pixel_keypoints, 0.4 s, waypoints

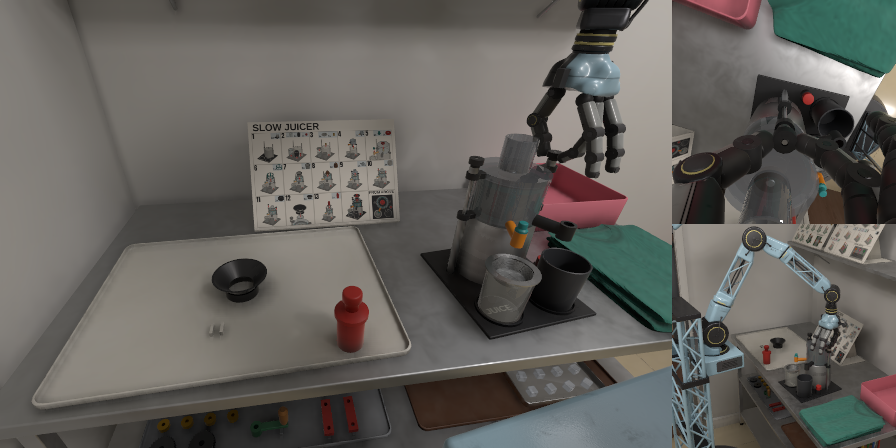R 444 -151 680, -2 86 51, 43 47 -77, 20, tips 0 -22 175, 30 95 176, 0 21 177, -30 95 176. Camera 500, 1 -86 -51

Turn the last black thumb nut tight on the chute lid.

R741291499709381502729391495t500499500i500501500m500501500r500500500
